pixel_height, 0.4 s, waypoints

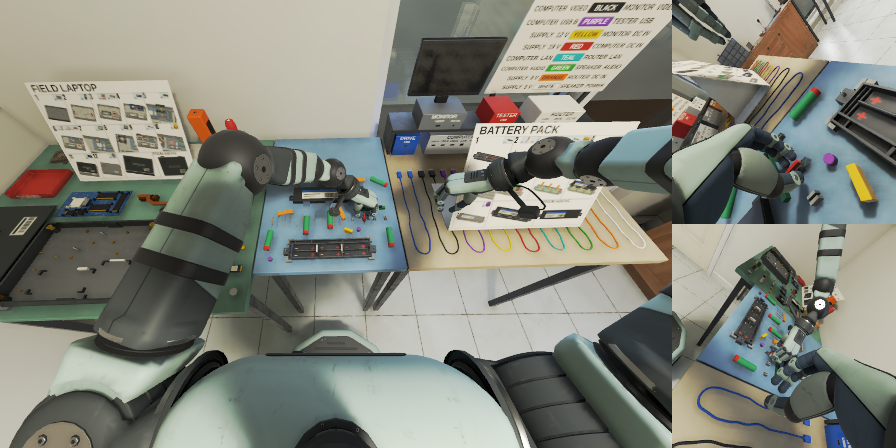R 269 442 321, -1 100 1, -94 -2 35, 12, tips 13 27 105, 20 51 106, 5 52 105, -8 33 56. L 88 585 393, 1 100 0, -100 1 -4, 13, tips 13 -27 105, 20 -52 105, 5 -52 105, -9 -34 56. Base. Head 0 58. Camera 609, 0 85 53, 100 0 0

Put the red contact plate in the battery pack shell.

R446206166500499500500t500500500i500501500m500500500r500500500 L363214025500500501488t500492500i500508500m500508500r500500501 B500500500
